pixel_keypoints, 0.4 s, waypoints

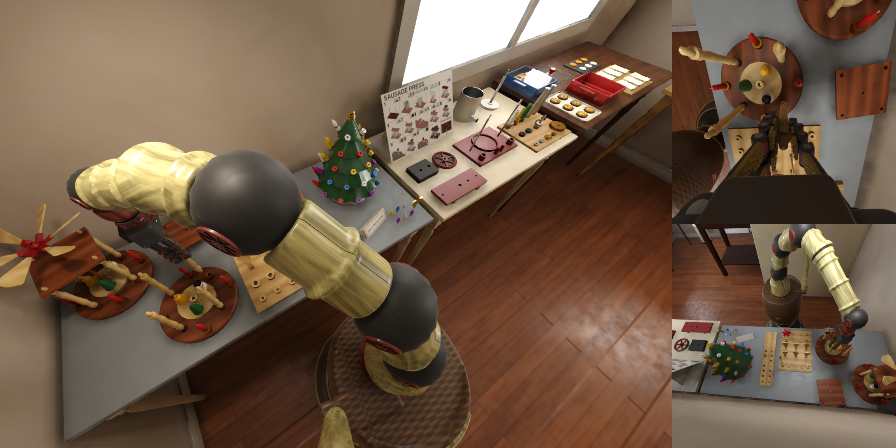R -447 82 698, 1 54 84, -54 -71 46, 15. Base. Camera 1589, 1 -54 -84

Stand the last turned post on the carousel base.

R322518538349552538347544528 B500500500
